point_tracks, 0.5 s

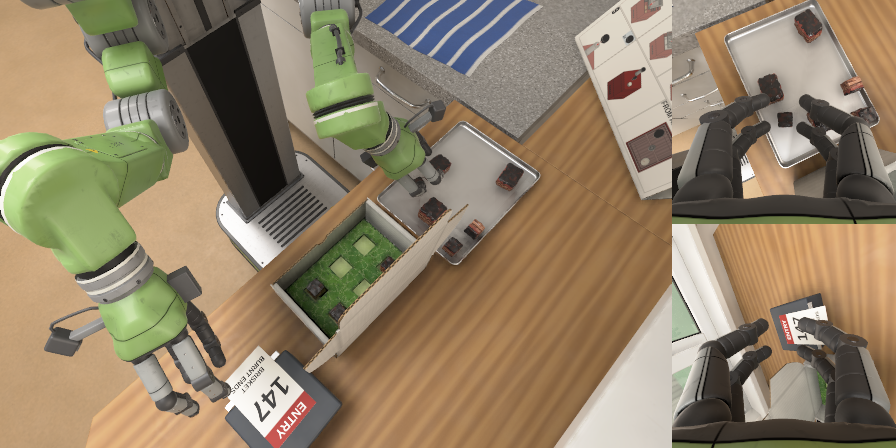R -150 176 437, 33 81 48, -35 -37 86, 32, tips 18 -24 146, 18 24 147, -18 24 147, -18 -24 147. L 151 -98 672, 56 17 81, 31 86 -40, 32, tips 18 24 146, 18 -24 147, -18 -24 147, -18 24 146. Base. Camera 652, -4 -42 -91
0: (142.3, 303.5, 0.379)
1: (204.1, 396.2, 0.415)
2: (201.3, 363.3, 0.459)
3: (0.018, -0.024, 0.146)
4: (0.018, 0.024, 0.147)
5: (-0.018, 0.024, 0.147)
6: (-0.018, -0.024, 0.147)
10: (390.9, 143.0, 0.575)
11: (427.8, 178.7, 0.661)
12: (415.9, 154.7, 0.682)
13: (0.018, 0.024, 0.146)
14: (0.018, -0.024, 0.147)
15: (-0.018, -0.024, 0.147)
16: (-0.018, 0.024, 0.146)
base: (0.000, 0.000, 0.000)

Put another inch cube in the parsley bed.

0: (142.3, 303.2, 0.379)
1: (204.1, 396.0, 0.414)
2: (201.3, 363.0, 0.459)
3: (0.018, -0.024, 0.147)
10: (393.0, 151.6, 0.604)
11: (428.2, 187.9, 0.688)
12: (419.1, 164.2, 0.709)
13: (0.018, 0.023, 0.146)
14: (0.018, -0.024, 0.146)
15: (-0.018, -0.024, 0.146)
16: (-0.018, 0.024, 0.147)
